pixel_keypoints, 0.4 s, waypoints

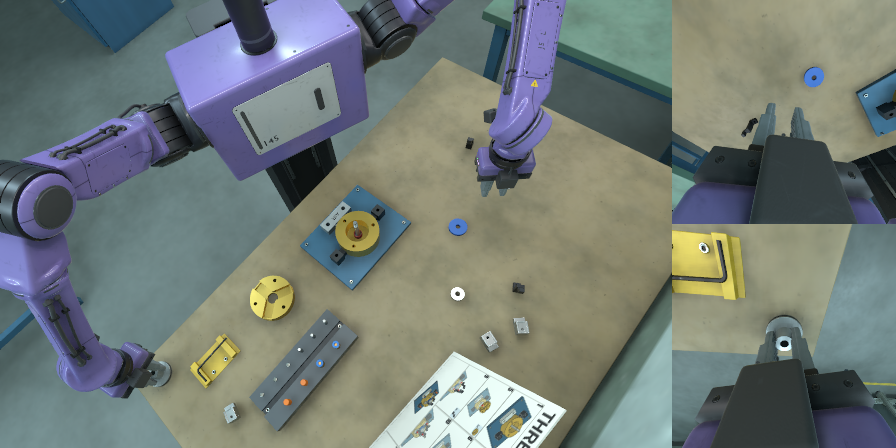R -407 333 880, 15 41 90, -45 84 -31, 23. L 332 -75 830, 16 41 90, -99 5 15, 25. Base. Camera 898, -15 -41 -90

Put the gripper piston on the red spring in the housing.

R281711484321707485311729487 B500500500
